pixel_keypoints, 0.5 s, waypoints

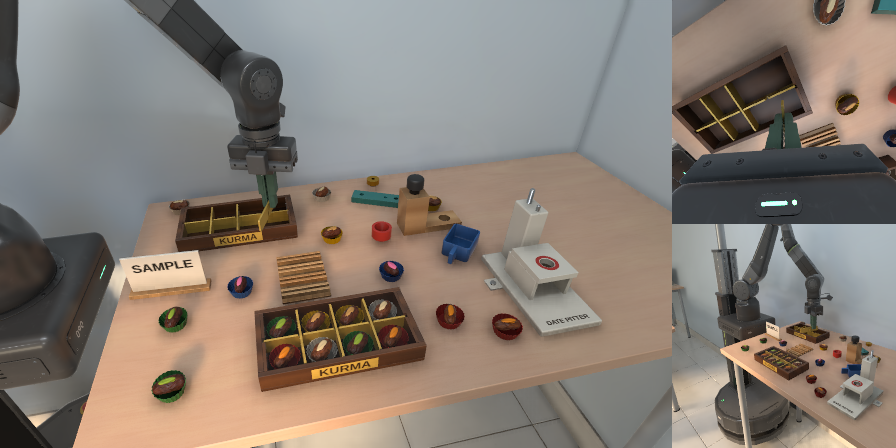R -125 -46 774, 3 81 58, 99 6 -13, 2. Base. Camera 1286, -2 -81 -58

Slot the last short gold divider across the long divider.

R415364554420450546428448552 B500500500
